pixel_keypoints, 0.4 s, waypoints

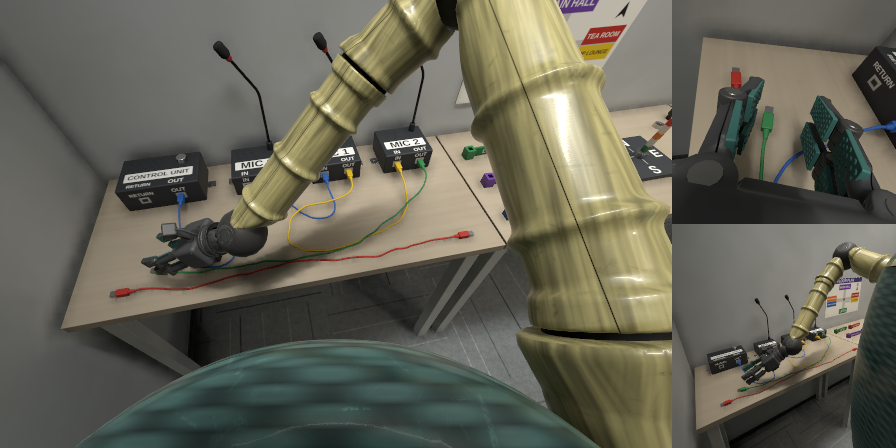R -363 61 660, -86 20 47, 15 -78 60, 50. Base. Camera 634, 0 -61 -79

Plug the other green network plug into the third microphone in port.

R360530498315568496330525496 B500500500
